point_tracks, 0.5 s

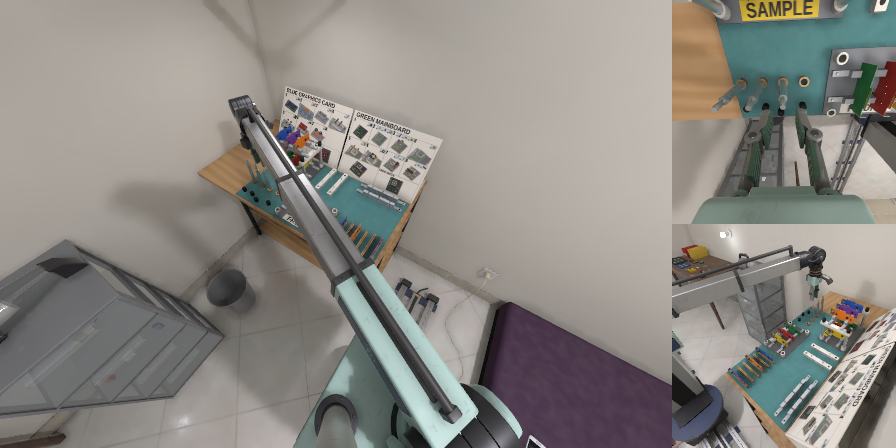R -321 -268 957, 0 57 82, 83 45 -32, 30. Base. Camera 826, 0 -57 -82
0: (251.0, 135.1, 0.858)
1: (255.6, 158.1, 0.965)
2: (264.0, 162.3, 0.949)
base: (0.000, 0.000, 0.000)

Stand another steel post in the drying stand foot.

0: (251.8, 137.6, 0.868)
1: (256.2, 160.0, 0.975)
2: (264.6, 164.3, 0.959)
